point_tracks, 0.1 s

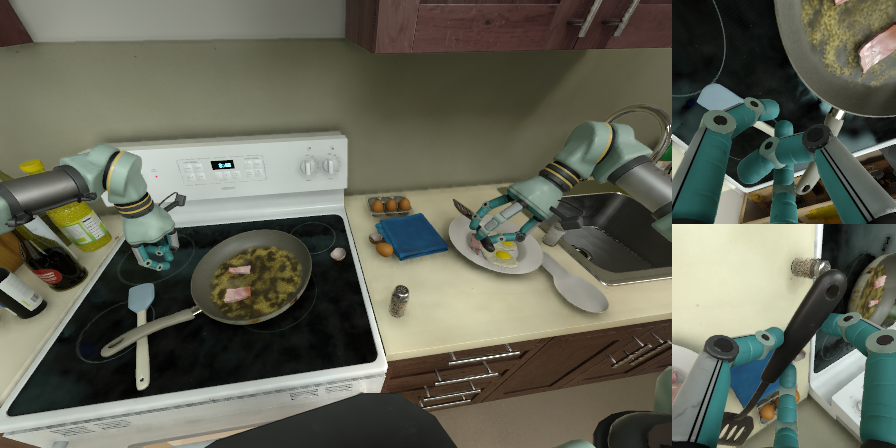R 332 27 569, -56 70 43, -77 -64 4, 44, tips 0 -8 145, 33 24 147, -32 24 148. L -394 85 618, 0 76 65, 99 -9 10, 21, tips 0 -28 100, 12 -7 147, -11 -7 147. Base. Head -15 40. Camera 652, 0 -76 -65
0: (536.0, 194.0, 0.517)
1: (498.2, 244.6, 0.568)
2: (475.2, 225.9, 0.571)
3: (0.000, -0.008, 0.145)
4: (0.033, 0.024, 0.147)
5: (-0.032, 0.024, 0.148)
10: (144.6, 220.0, 0.540)
11: (177.7, 258.0, 0.620)
12: (159.7, 259.8, 0.616)
13: (0.000, -0.028, 0.100)
14: (0.012, -0.007, 0.147)
15: (-0.011, -0.007, 0.147)
base: (0.000, 0.000, 0.000)
head: (-0.270, 0.698)

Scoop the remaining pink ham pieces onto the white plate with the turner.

0: (502.9, 186.5, 0.513)
1: (480.4, 240.7, 0.564)
2: (459.9, 233.5, 0.560)
3: (0.000, 0.015, 0.131)
4: (0.032, 0.008, 0.145)
5: (-0.030, 0.007, 0.145)
10: (144.4, 220.1, 0.540)
11: (177.7, 258.1, 0.620)
12: (159.6, 259.9, 0.615)
13: (0.000, -0.028, 0.102)
15: (-0.012, -0.007, 0.147)
head: (-0.270, 0.696)
